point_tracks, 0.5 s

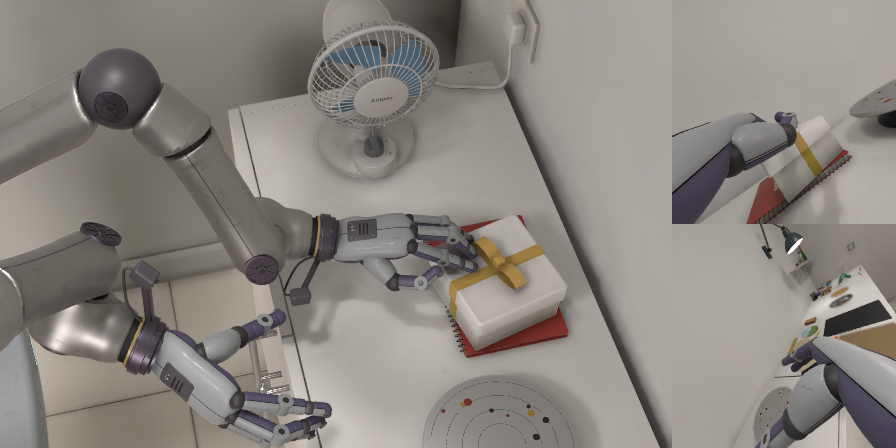R -45 156 1227, 86 -10 49, 37 79 -49, 106, tips 16 -12 136, 28 115 137, 6 116 138, -18 116 134. L 132 74 1555, 66 47 58, -75 42 51, 5, tips 57 -96 81, 29 -116 137, 5 -118 137, -18 -116 134. Camera 1362, -1 -59 -81
0: (192.5, 384.5, 1.168)
1: (273.9, 318.1, 1.258)
2: (314.7, 415.4, 1.196)
3: (0.016, -0.012, 0.136)
4: (0.028, 0.115, 0.137)
5: (0.006, 0.116, 0.138)
6: (-0.018, 0.116, 0.134)
10: (374.6, 236.3, 1.485)
11: (423.2, 279.8, 1.561)
12: (437.1, 272.7, 1.549)
13: (0.057, -0.096, 0.081)
14: (0.029, -0.116, 0.137)
15: (0.005, -0.118, 0.137)
16: (-0.018, -0.116, 0.134)

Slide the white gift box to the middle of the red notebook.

0: (192.6, 384.4, 1.168)
1: (274.0, 318.1, 1.258)
2: (314.7, 415.4, 1.196)
10: (374.5, 220.4, 1.502)
11: (422.1, 268.1, 1.574)
12: (435.2, 262.4, 1.562)
13: (0.056, -0.096, 0.080)
14: (0.028, -0.115, 0.137)
15: (0.006, -0.116, 0.138)
